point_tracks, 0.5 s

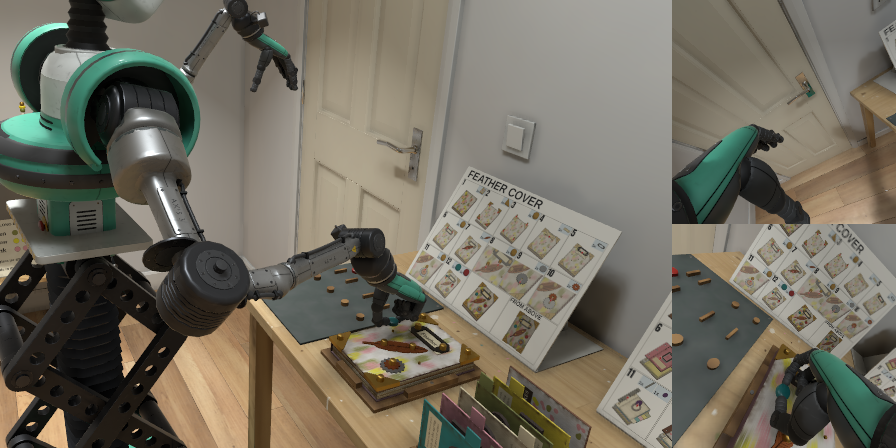R 109 194 1147, -9 92 37, 87 -11 48, 7, tips 19 31 107, 20 62 109, 7 44 63, -10 43 56, -22 42 51. L -158 -353 1551, -7 92 38, -81 17 -56, 96, tips 15 12 123, 21 -106 124, 4 -106 125, -13 -107 122, -28 -104 102. Base. Camera 651, 7 -92 -38
0: (400.5, 268.3, 1.102)
1: (386.6, 326.3, 1.140)
2: (398.4, 323.5, 1.153)
3: (0.019, 0.031, 0.107)
4: (0.020, 0.062, 0.109)
5: (0.007, 0.044, 0.063)
6: (-0.010, 0.043, 0.056)
7: (-0.022, 0.042, 0.051)
10: (274.9, 36.9, 1.506)
11: (253.4, 86.5, 1.518)
12: (292.7, 84.7, 1.583)
13: (0.015, 0.012, 0.123)
14: (0.021, -0.106, 0.124)
15: (0.004, -0.106, 0.125)
16: (-0.013, -0.107, 0.122)
17: (-0.028, -0.104, 0.102)
base: (0.000, 0.000, 0.000)

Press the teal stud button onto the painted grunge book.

0: (400.9, 275.5, 1.106)
1: (388.6, 332.7, 1.146)
2: (397.2, 330.6, 1.155)
3: (0.020, 0.047, 0.098)
4: (0.021, 0.045, 0.098)
5: (0.007, 0.045, 0.063)
7: (-0.021, 0.041, 0.051)
10: (274.9, 37.0, 1.506)
11: (253.4, 86.5, 1.518)
12: (292.7, 84.7, 1.583)
